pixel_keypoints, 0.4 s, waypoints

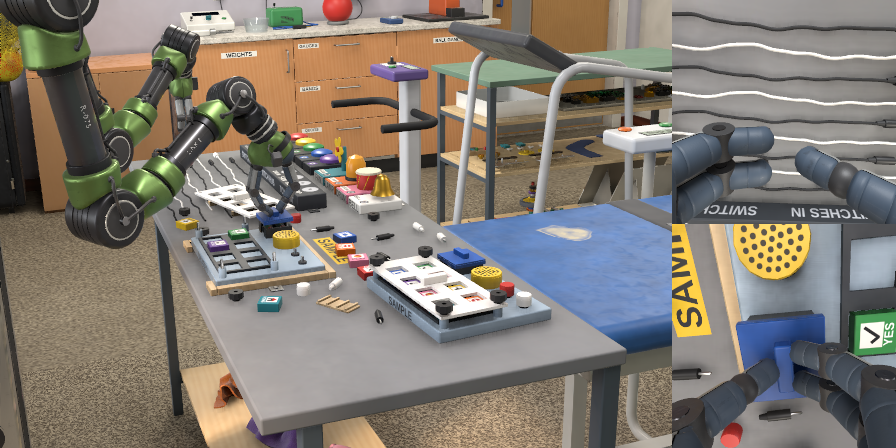R -123 -34 1811, 4 95 30, -95 13 -29, 7, tips 0 -12 144, 12 12 146, -12 12 146. L -381 -234 2292, 3 95 30, -27 -28 92, 13, tips 0 15 129, 12 -14 130, -12 -14 131. Base. Camera 1387, -3 -95 -30

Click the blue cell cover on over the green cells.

R434394502443481502433482503t500513494i500488495m500488495 L345289500348358498350361501t500500500i500500500m500500500 B500500500
